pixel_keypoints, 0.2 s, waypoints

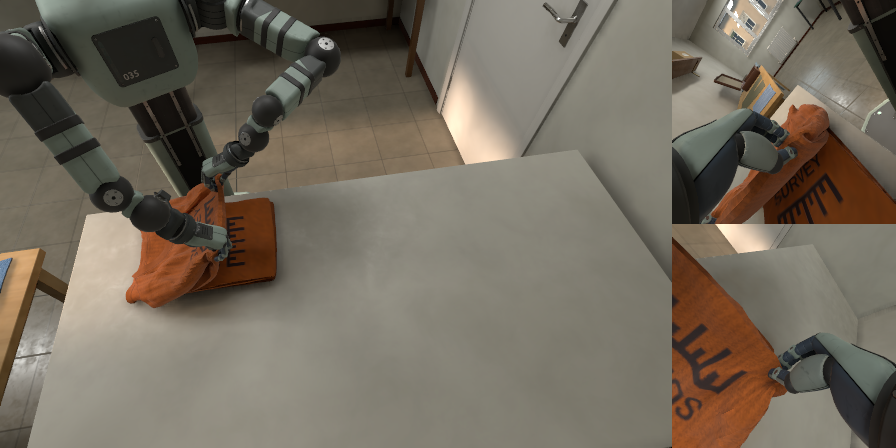R -283 61 859, -13 55 82, 98 -6 20, 0, tips 16 36 103, 18 49 106, 7 46 105, -11 40 102. L -313 -111 971, -15 55 82, 98 -5 21, 1, tips 12 -35 102, 18 -49 105, 3 -48 104, -11 -44 102. Base. Camera 1701, -2 -54 -84

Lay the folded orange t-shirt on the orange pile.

R385500527387542523396541523t503535477i497475487m496488493r500501500 L387397521395443519390443521t506468480i499522489m501511495r500500500 B500500500
